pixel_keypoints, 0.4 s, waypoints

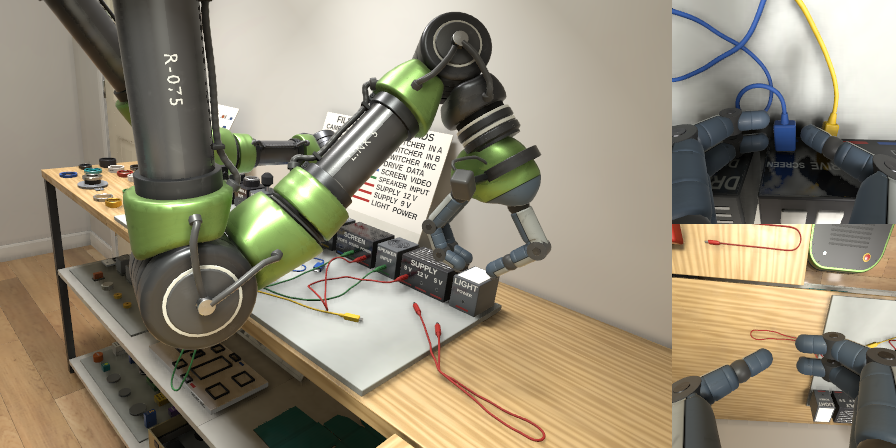R 159 55 541, -8 94 33, -81 -25 53, 20, tips 0 -19 130, 12 18 131, -12 18 131. L -78 33 1174, -6 95 31, -64 -28 71, 28, tips 0 24 130, 12 -21 130, -12 -21 130. Base. Camera 447, 7 -94 -33

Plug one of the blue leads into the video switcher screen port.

R656415500656578498619561502t500499500i500500500m500500500 L469449500460514503473524499t500503501i500500500m500499500 B500500500
